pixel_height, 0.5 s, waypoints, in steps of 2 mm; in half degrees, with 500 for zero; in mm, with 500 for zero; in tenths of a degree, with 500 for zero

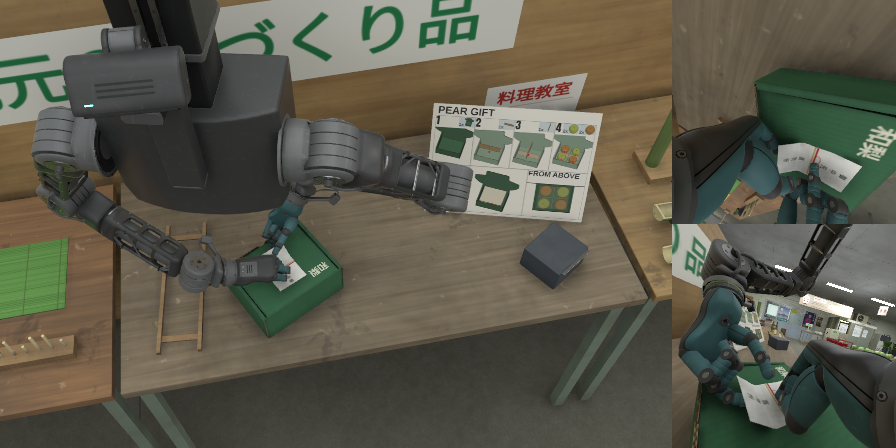R -184 1444 884, 46 82 35, 89 -45 -11, 0, tips 21 44 80, 18 45 123, 6 44 74, -10 40 66. L -204 1425 924, -37 30 -88, 38 -81 -44, 13, tips 16 -30 124, 15 -70 123, 6 -44 71, -10 -41 65. Base. Camera 2349, -3 82 57, 100 4 0

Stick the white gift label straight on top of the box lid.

R281269452500500500500t500500499i500498499m500500500r500500500 L268243462501500500496t500500500i500507502m500500503r500501501 B500500500
